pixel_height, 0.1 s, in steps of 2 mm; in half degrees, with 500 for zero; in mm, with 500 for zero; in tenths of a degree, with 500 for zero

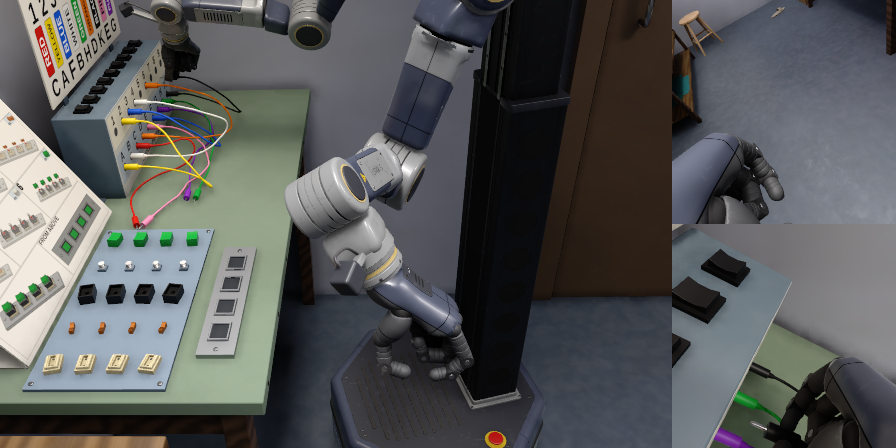R -417 620 1471, -21 97 -12, 9 14 99, 1, tips 17 35 106, 18 57 108, 7 45 63, -10 43 55, -22 42 50. L 72 576 493, -8 97 -22, -100 -7 6, 10, tips 18 -29 106, 18 -65 107, 6 -43 74, -10 -40 66, -22 -39 59. Base. Camera 1531, -2 58 81, 100 4 0

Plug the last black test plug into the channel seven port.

R167081456500500500499t501506497i501493496m500500500r500500500l500500500 L418380478500500500501t500500500i500500500m500500500r500500500l500500499 B500500500
